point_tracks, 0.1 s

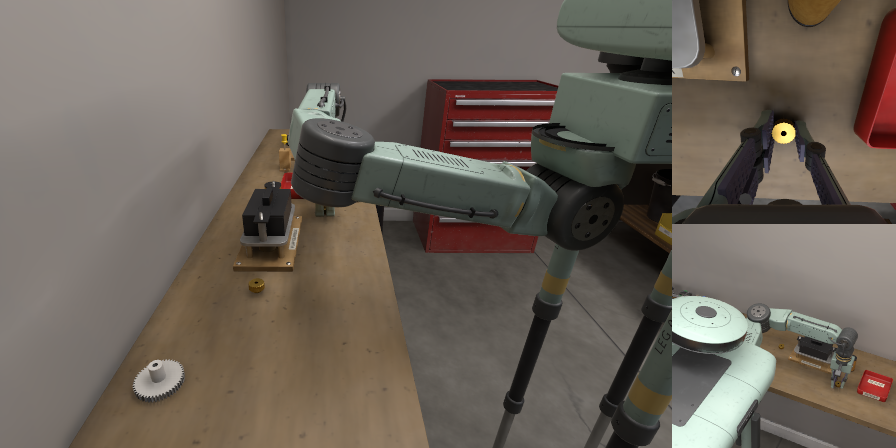R -27 -43 927, 0 89 46, -5 -46 89, 23. Base. Camera 406, 1 -89 -46
0: (323.3, 156.5, 0.872)
1: (324.0, 208.8, 0.908)
2: (323.6, 201.3, 0.947)
base: (0.000, 0.000, 0.000)

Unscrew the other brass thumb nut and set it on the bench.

0: (323.3, 156.9, 0.873)
1: (324.1, 210.5, 0.902)
2: (323.6, 200.5, 0.953)
